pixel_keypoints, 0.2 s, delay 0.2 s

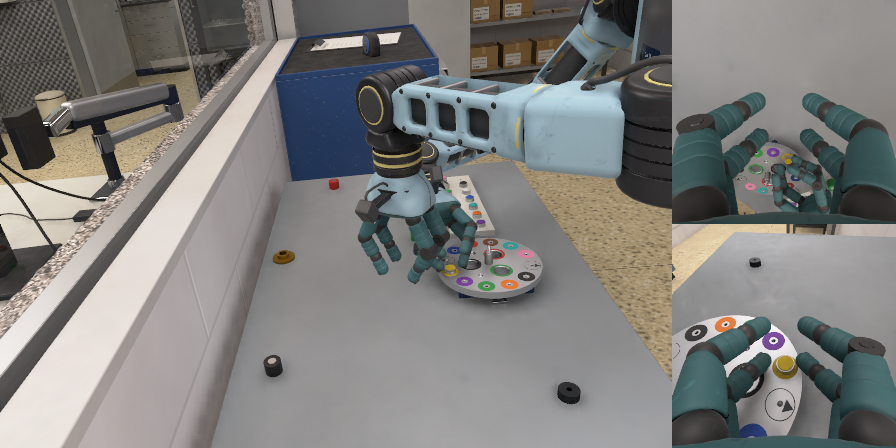R 188 52 880, 14 76 -63, -99 15 -4, 21, tips 19 -18 131, 19 19 131, -19 19 131, -19 -20 131. L 91 51 718, 11 89 45, -82 -17 54, 30, tips 18 23 131, 19 -23 131, -19 -22 131, -19 23 131. Base. Camera 531, -11 -88 -46

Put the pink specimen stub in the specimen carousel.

R595428554621499558601502560t500500500i500499500m500500500r500501500 L561432500552550498581561502t500500500i500500500m500500500r500500500 B500500500
